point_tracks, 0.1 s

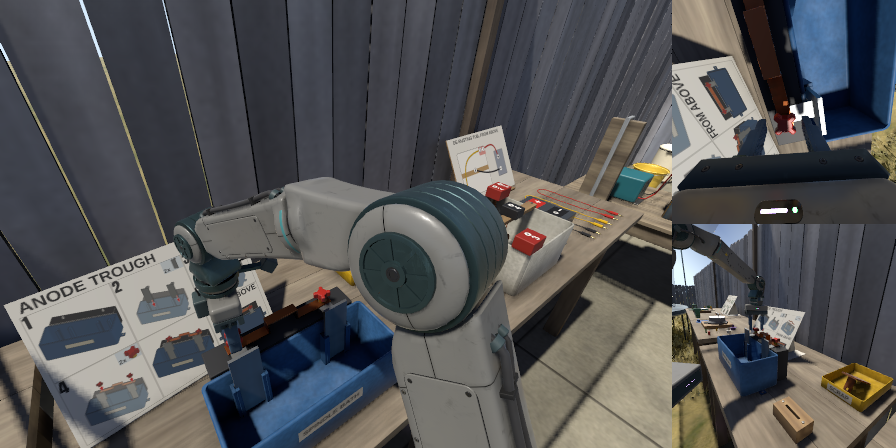R -195 206 591, 0 85 53, 45 47 -76, 50. Base. Camera 657, 0 -85 -53
0: (218.5, 285.2, 0.528)
1: (227.7, 319.8, 0.618)
2: (234.9, 347.1, 0.565)
base: (0.000, 0.000, 0.000)

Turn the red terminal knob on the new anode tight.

0: (218.7, 285.7, 0.528)
1: (219.6, 324.7, 0.609)
2: (244.4, 341.8, 0.575)
